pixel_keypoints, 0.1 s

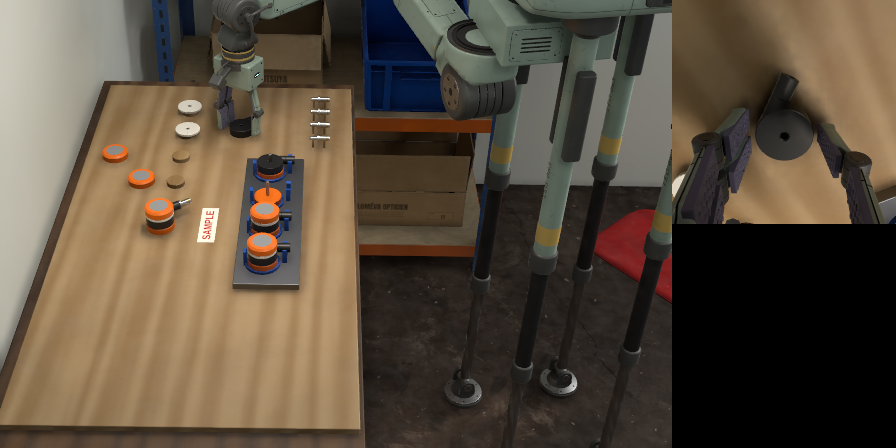R -191 -205 2056, -2 79 61, 86 32 -39, 59. Base. Camera 1932, 2 -79 -61

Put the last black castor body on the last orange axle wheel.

R403271500 B500500500
